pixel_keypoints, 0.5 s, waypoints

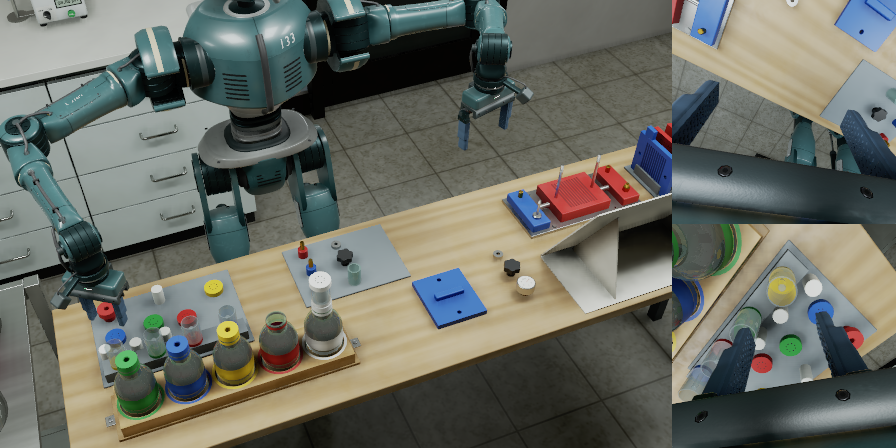R -456 183 1562, 3 72 69, -97 -15 20, 56. L 322 -198 1712, 3 73 68, -81 42 -41, 110. Base. Camera 2169, -3 -72 -69

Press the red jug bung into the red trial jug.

R255560613284620608254611607 L651294500 B500500500
